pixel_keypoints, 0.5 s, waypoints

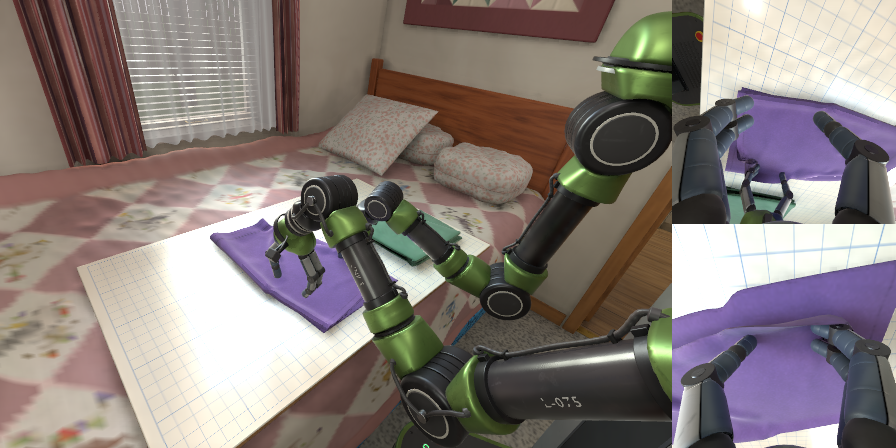R 43 104 923, -9 84 53, 70 43 -56, 60, tips 0 -39 146, 12 37 147, -12 38 147. L -92 120 695, -9 85 52, -86 -34 39, 66, tips 0 42 146, 12 -41 147, -12 -42 147. Base. Camera 614, 9 -84 -53

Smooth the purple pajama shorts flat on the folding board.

R537506488519548492542571485i500500500m500500500 L458513500440569502474595498t500500500i500500500m500500500 B500500500
